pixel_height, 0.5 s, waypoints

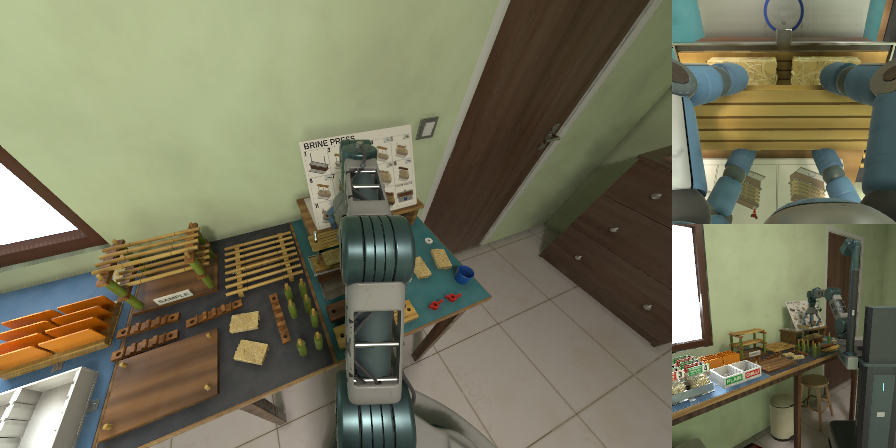R 45 518 485, 0 100 -1, -91 0 42, 81, tips 0 -50 157, 50 0 157, 0 50 157, -50 0 157. Base. Head 25 45. Camera 707, 0 71 71, 100 0 0

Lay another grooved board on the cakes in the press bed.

R348244123500500500484t500514497i477500495m500477494r524500494 B500500500
